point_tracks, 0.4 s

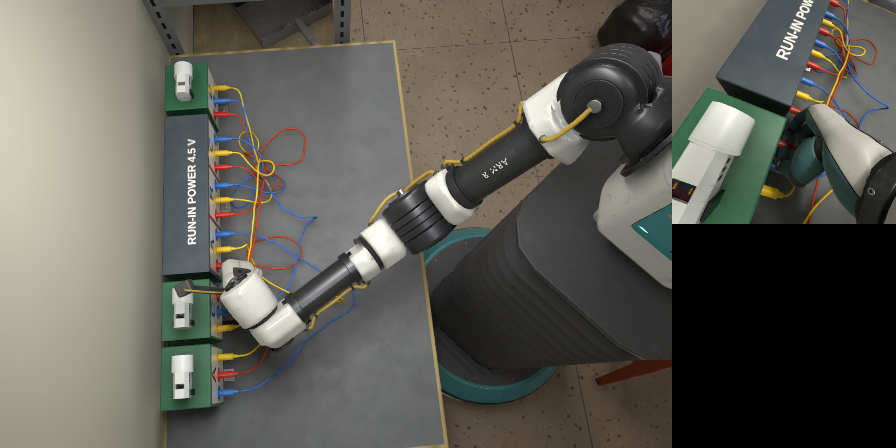R -223 147 1059, -32 58 75, -4 -80 60, 0, tips 16 37 106, 19 57 109, 7 44 64, -10 42 57, -22 41 51. Base. Camera 1094, 0 -29 -96
0: (234.8, 265.2, 0.969)
1: (224.0, 300.4, 1.053)
2: (224.8, 291.7, 1.065)
3: (0.016, 0.037, 0.106)
4: (0.019, 0.057, 0.109)
5: (0.007, 0.044, 0.064)
6: (-0.010, 0.042, 0.057)
7: (-0.022, 0.041, 0.051)
base: (0.000, 0.000, 0.000)

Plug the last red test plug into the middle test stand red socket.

0: (235.4, 265.6, 0.968)
1: (224.2, 302.2, 1.051)
2: (225.4, 290.7, 1.066)
3: (0.018, 0.032, 0.106)
4: (0.017, 0.063, 0.108)
5: (0.007, 0.043, 0.071)
6: (-0.010, 0.041, 0.067)
7: (-0.021, 0.040, 0.058)
